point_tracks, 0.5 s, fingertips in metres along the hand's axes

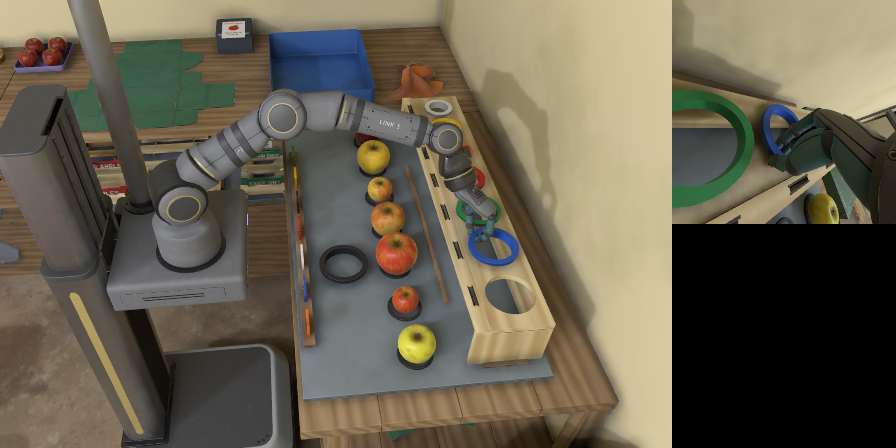R 291 19 1250, -2 76 65, 72 46 -51, 7, tips 12 28 105, 18 46 106, 4 47 106. Base. Camera 1028, 0 -71 -70
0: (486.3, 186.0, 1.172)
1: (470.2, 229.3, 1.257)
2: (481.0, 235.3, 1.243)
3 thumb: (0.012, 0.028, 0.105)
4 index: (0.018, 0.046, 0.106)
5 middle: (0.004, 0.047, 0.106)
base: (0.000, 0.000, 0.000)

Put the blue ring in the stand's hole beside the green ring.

0: (486.2, 186.0, 1.173)
1: (468.9, 228.5, 1.259)
2: (482.3, 236.0, 1.242)
3 thumb: (0.012, 0.024, 0.105)
4 index: (0.018, 0.050, 0.106)
5 middle: (0.004, 0.050, 0.106)
